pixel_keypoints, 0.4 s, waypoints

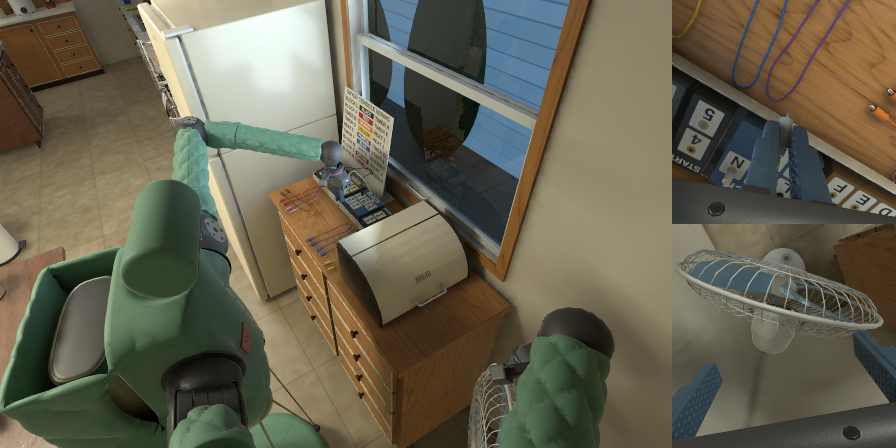R 336 307 674, 9 73 68, -29 -63 72, 110. L 15 -100 1563, 16 74 65, -73 -36 58, 10. Base. Camera 1142, -9 -73 -68

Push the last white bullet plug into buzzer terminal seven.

R717719500 L514446457526469466529472470 B500500500
